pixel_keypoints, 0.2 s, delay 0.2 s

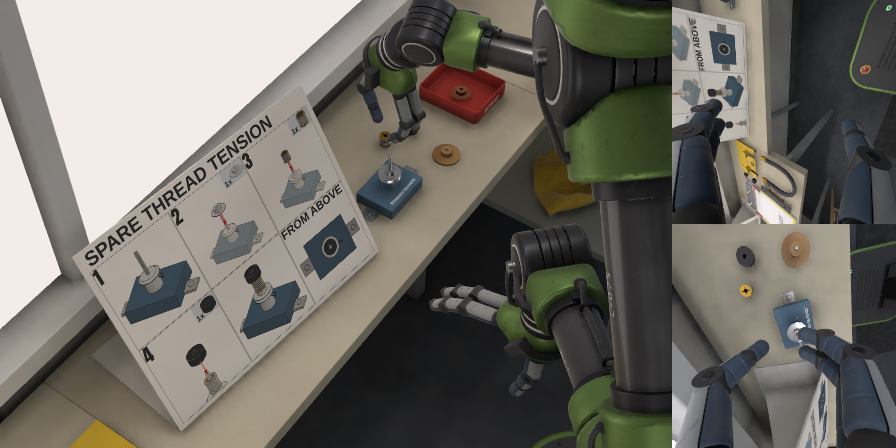R 83 -157 1725, 2 65 76, 69 54 -48, 32, tips 0 -25 145, 12 24 147, -12 24 147. L 183 150 1389, -41 25 88, 63 77 8, 126, tips 0 75 145, 12 -74 147, -12 -74 147. Base. Camera 1349, -2 -65 -76

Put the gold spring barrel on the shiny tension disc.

R549242552536313549559336550t500500500i500500500m500500500 L698653500680743500608610500 B500500500
